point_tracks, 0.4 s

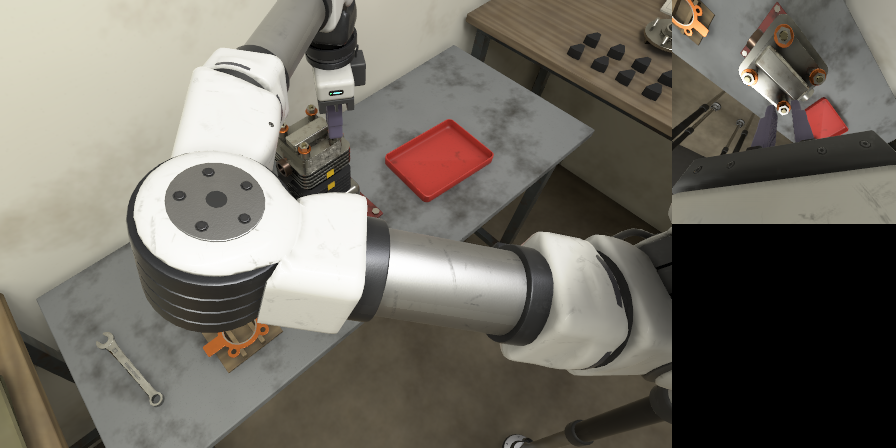R -3 -153 677, 4 54 84, -13 -83 54, 21. Base. Camera 1458, -4 -55 -84
0: (329.1, 54.4, 0.576)
1: (334.8, 131.9, 0.666)
2: (331.3, 112.7, 0.688)
base: (0.000, 0.000, 0.000)

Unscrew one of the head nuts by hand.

0: (329.0, 54.5, 0.576)
1: (323.6, 129.5, 0.670)
2: (342.6, 114.9, 0.684)
